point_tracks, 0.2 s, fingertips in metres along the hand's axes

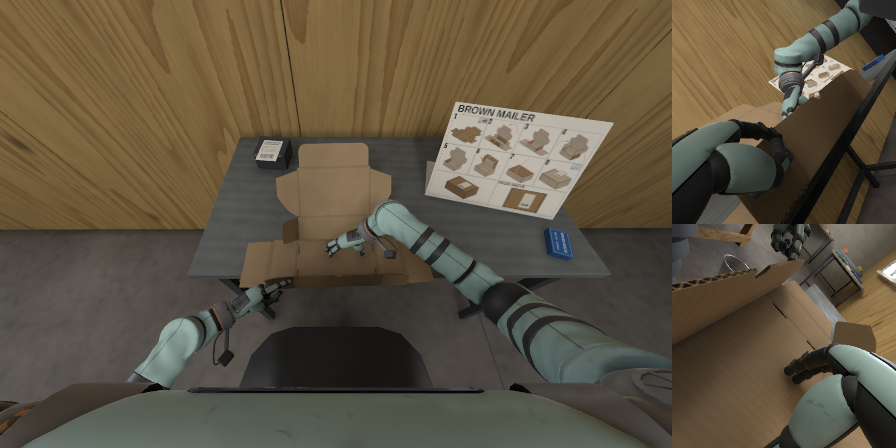R 31 90 676, -3 55 83, -100 0 -3, 81, tips 13 -10 103, 18 89 104, 3 91 105. L -154 191 587, 52 21 83, -52 84 12, 0, tips 28 -65 80, 23 -97 100, 5 -34 54. Base. Head 0 53. Camera 1425, 0 -56 -83
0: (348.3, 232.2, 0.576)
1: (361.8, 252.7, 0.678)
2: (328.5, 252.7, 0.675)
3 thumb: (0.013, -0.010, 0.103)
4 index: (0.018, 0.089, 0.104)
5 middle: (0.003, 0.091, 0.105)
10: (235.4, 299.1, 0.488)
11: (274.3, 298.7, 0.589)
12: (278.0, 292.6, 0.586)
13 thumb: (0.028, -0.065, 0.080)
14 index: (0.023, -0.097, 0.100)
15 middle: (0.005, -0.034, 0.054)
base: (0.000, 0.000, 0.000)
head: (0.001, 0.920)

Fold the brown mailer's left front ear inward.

0: (347.4, 234.3, 0.583)
1: (360.4, 254.4, 0.684)
2: (330.0, 254.7, 0.682)
3 thumb: (0.012, -0.003, 0.105)
4 index: (0.018, 0.090, 0.103)
5 middle: (0.006, 0.089, 0.106)
10: (221.3, 309.3, 0.484)
11: (263.6, 307.0, 0.584)
12: (267.1, 300.7, 0.581)
14 index: (0.023, -0.096, 0.101)
